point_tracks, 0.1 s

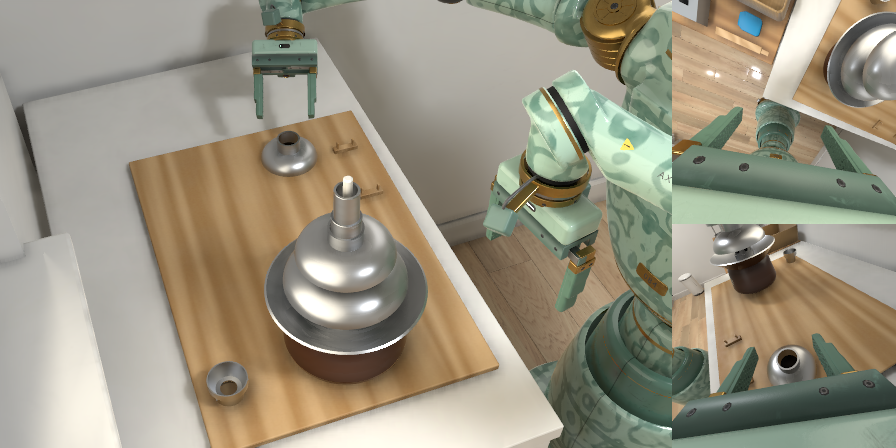R -86 -193 1451, 2 98 -21, -100 1 -1, 76. L 217 43 955, 0 68 74, -52 -63 58, 110. Base. Camera 1045, 0 -68 -74
0: (284.1, 43.6, 1.476)
1: (312.7, 109.2, 1.452)
2: (256.2, 109.9, 1.450)
10: (549.2, 185.6, 0.867)
11: (492.8, 224.9, 0.992)
12: (568.2, 301.6, 0.917)
base: (0.000, 0.000, 0.000)

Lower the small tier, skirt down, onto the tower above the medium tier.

0: (282.9, 45.3, 1.484)
1: (311.3, 110.8, 1.460)
2: (255.0, 111.4, 1.459)
10: (549.9, 185.9, 0.866)
11: (493.4, 225.1, 0.992)
12: (568.8, 301.9, 0.917)
